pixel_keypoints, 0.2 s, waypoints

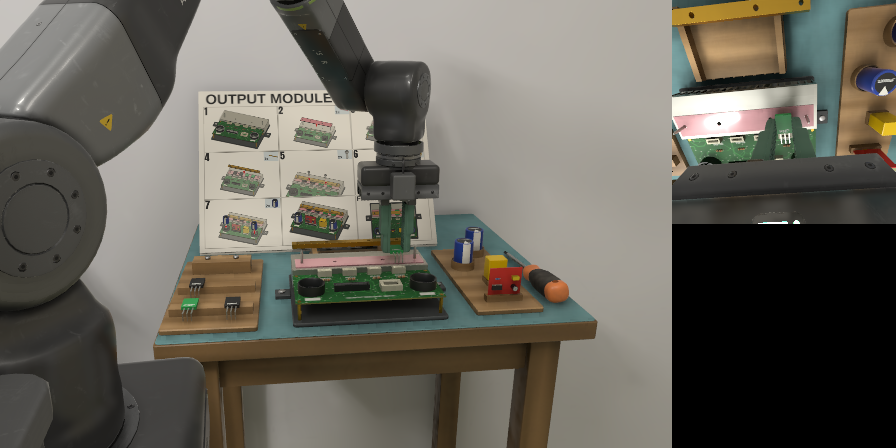R 89 28 868, 0 95 30, 99 -3 10, 19. Base. Camera 360, 0 -95 -30

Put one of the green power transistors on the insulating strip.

R561412501551530502565529500 B500500500
